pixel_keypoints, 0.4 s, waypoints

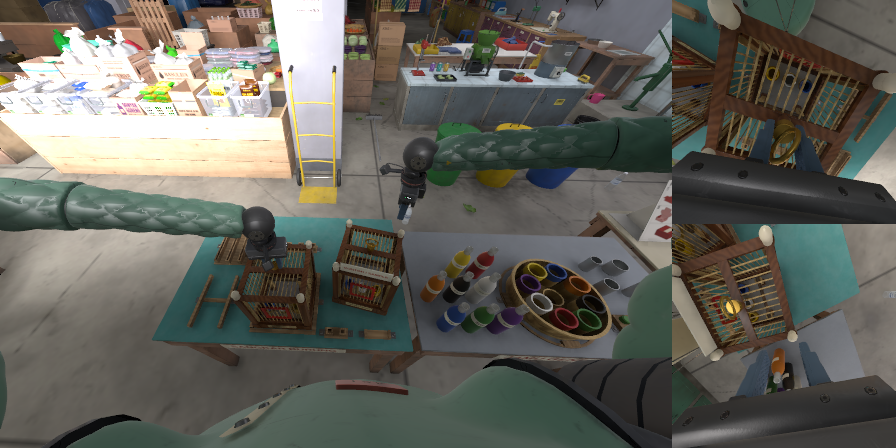R 218 -44 742, -1 65 76, 29 -72 63, 42. L -203 134 734, 0 65 76, -100 6 -5, 27. Base. Head -7 49. Camera 1685, 0 -65 -76

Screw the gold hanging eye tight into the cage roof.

R574436500 L429527500436557508439562492 B500500500 E501500
